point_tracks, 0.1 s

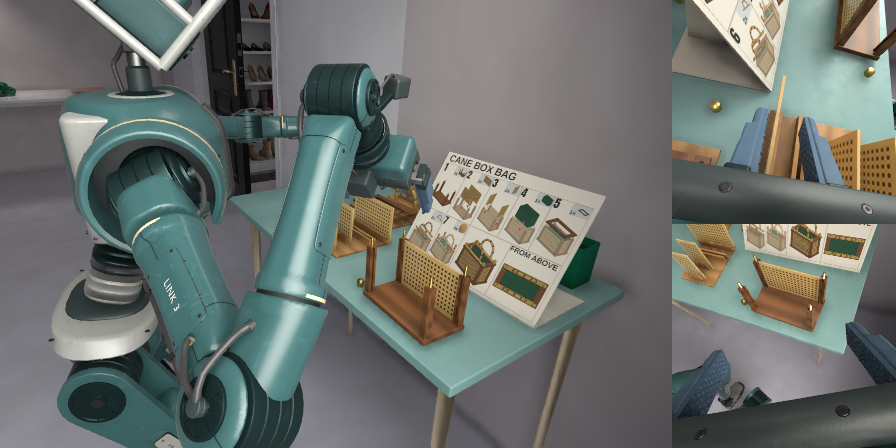R 69 -40 602, 30 41 86, 89 19 -41, 110. L 116 -109 1213, 35 90 -27, -85 18 -50, 30. Base. Camera 1321, 2 -92 -40
0: (362.6, 146.3, 0.498)
1: (342.1, 187.3, 0.628)
2: (429.0, 202.1, 0.575)
10: (360.0, 148.8, 1.245)
11: (368.4, 185.8, 1.200)
12: (382.6, 183.4, 1.225)
base: (0.000, 0.000, 0.000)

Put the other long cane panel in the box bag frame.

10: (359.9, 150.5, 1.247)
11: (368.3, 187.5, 1.202)
12: (382.5, 185.0, 1.227)
